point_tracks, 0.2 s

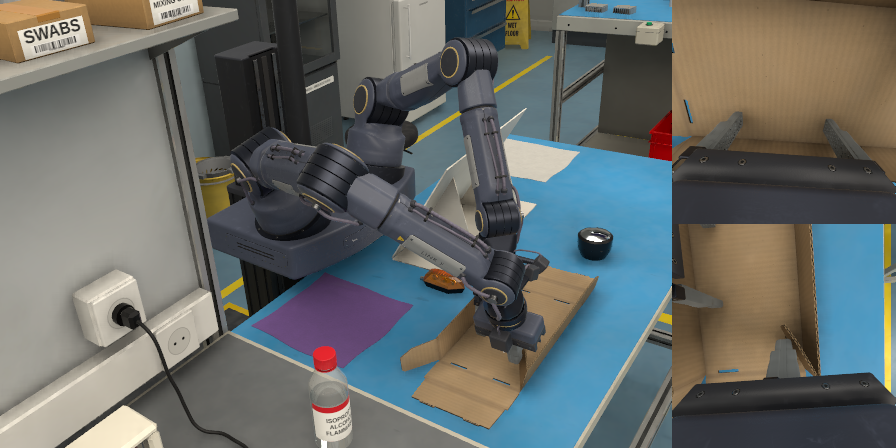R 325 239 1283, 28 68 67, 80 22 -55, 0. L 326 185 1443, 8 88 47, -61 42 -68, 109. Base. Camera 880, -8 -88 -47
0: (506.4, 315.2, 1.202)
1: (508.7, 352.7, 1.288)
2: (519.1, 356.3, 1.277)
10: (495.9, 263.6, 1.387)
11: (479.8, 330.0, 1.400)
12: (508.3, 298.1, 1.487)
base: (0.000, 0.000, 0.000)

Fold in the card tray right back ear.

0: (506.7, 315.8, 1.202)
1: (508.9, 353.2, 1.288)
2: (519.5, 356.9, 1.277)
10: (495.0, 271.4, 1.393)
11: (480.1, 337.3, 1.410)
12: (508.3, 302.9, 1.496)
